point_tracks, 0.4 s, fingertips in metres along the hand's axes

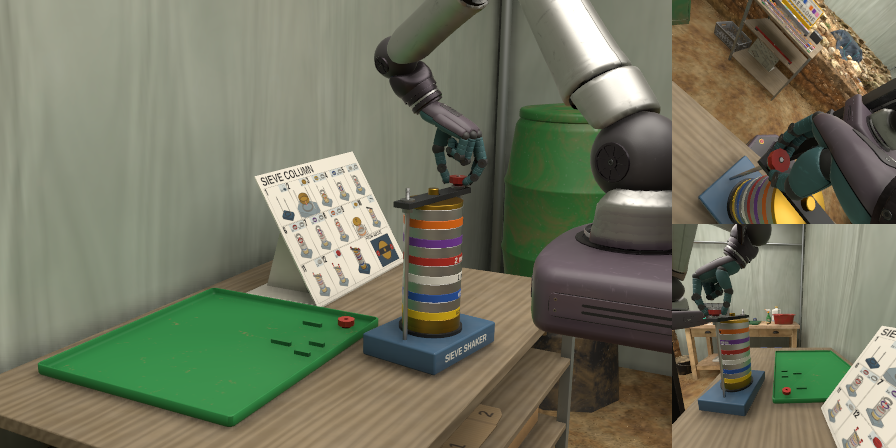R 217 -83 1450, 0 97 22, 94 8 -34, 23, tips 16 26 124, 24 64 126, 7 63 125, -10 43 56, -22 42 50. Base. Camera 551, 0 -97 -23
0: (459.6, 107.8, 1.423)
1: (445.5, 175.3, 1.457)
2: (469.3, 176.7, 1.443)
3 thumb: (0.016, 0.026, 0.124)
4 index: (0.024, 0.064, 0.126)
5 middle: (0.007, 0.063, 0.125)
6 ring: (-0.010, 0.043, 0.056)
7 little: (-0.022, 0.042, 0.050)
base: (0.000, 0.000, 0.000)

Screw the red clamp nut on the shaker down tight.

0: (458.8, 107.5, 1.424)
1: (448.3, 175.4, 1.454)
2: (464.2, 176.0, 1.449)
3 thumb: (0.019, 0.035, 0.122)
4 index: (0.023, 0.057, 0.124)
5 middle: (0.006, 0.058, 0.123)
6 ring: (-0.011, 0.042, 0.056)
